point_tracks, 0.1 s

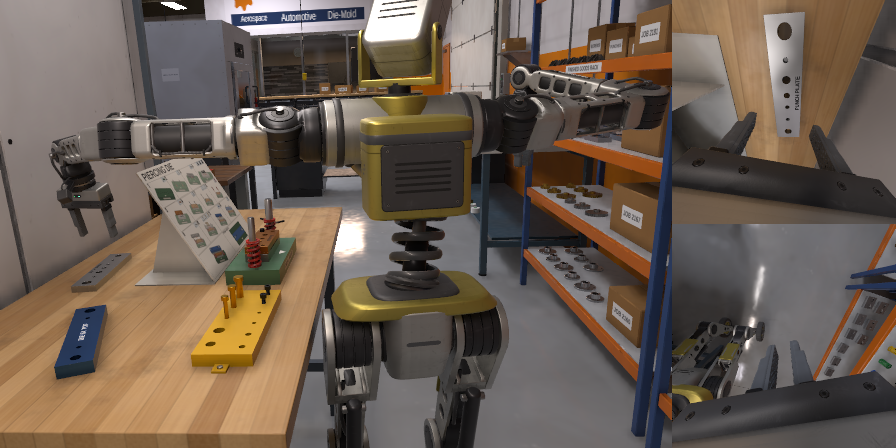R 478 -160 1319, 4 97 25, 90 -15 41, 18. L -586 18 1263, 9 88 46, -97 -2 23, 74. Base. Camera 1283, -4 -97 -25
0: (523.6, 112.8, 1.289)
1: (515.7, 161.3, 1.311)
2: (526.9, 159.8, 1.327)
10: (81.2, 185.5, 1.208)
11: (80.3, 229.8, 1.274)
12: (113.7, 230.6, 1.253)
base: (0.000, 0.000, 0.000)

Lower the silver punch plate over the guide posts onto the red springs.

0: (523.6, 112.9, 1.289)
1: (515.7, 161.3, 1.311)
2: (526.9, 159.9, 1.327)
10: (84.1, 199.6, 1.213)
11: (80.0, 243.6, 1.274)
12: (116.6, 242.9, 1.266)
